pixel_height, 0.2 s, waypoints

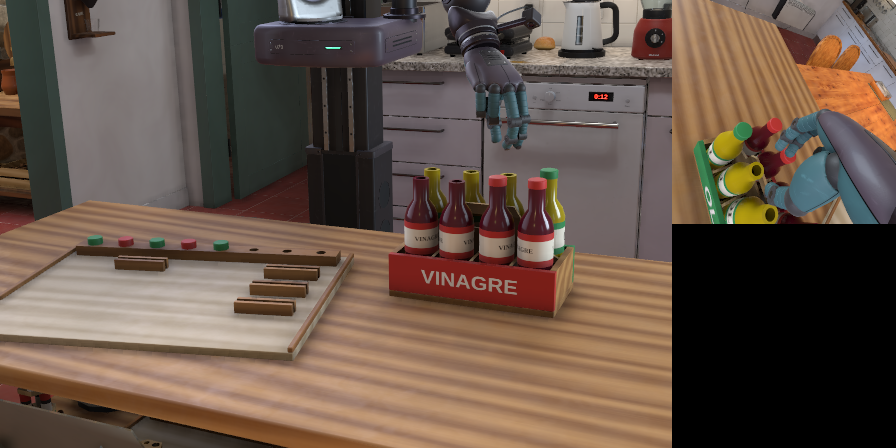R 246 291 1394, 0 100 -2, 27 -2 -96, 39, tips 15 20 124, 24 74 125, 6 74 125, -10 41 63, -22 39 58. Base. Camera 535, -1 29 96, 100 3 0

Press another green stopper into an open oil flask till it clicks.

R457138239501506499499t500500500i500500500m500500500r500500501l500500502 B500500500
